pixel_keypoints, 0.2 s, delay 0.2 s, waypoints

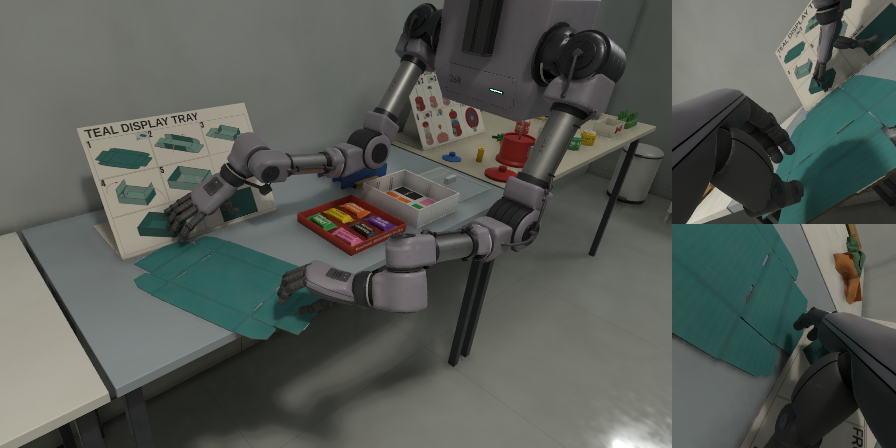R -316 6 1169, -31 64 70, -67 38 -64, 96, tips 15 -37 107, 29 132 105, 5 133 105, -19 133 101, -45 125 82. L -76 147 913, -66 59 46, 67 74 2, 27, tips 14 -25 124, 22 -68 126, 5 -67 126, -13 -67 121, -32 -68 110. Base. Camera 1378, 6 -87 -49

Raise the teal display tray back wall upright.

R378452500391489500352516500t500500500i499500501r500500500l500500500 L482542509459612513443591517t501499500i500501499m500500500r500500500l500500500 B500500500
